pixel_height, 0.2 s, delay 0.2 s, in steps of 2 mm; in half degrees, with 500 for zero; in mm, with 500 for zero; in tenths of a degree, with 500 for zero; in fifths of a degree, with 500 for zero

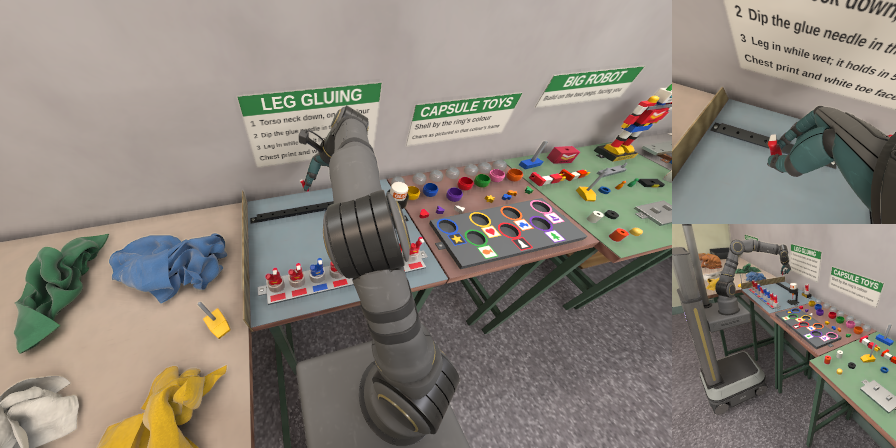R -79 435 533, -47 81 -34, -9 35 93, 4, tips 12 27 105, 14 50 106, 5 37 57. Base. Head -15 48. Camera 1378, 0 74 67, 100 0 0

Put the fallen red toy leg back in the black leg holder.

R306190443517517535496t501507498i501492498m500500498 B500500500
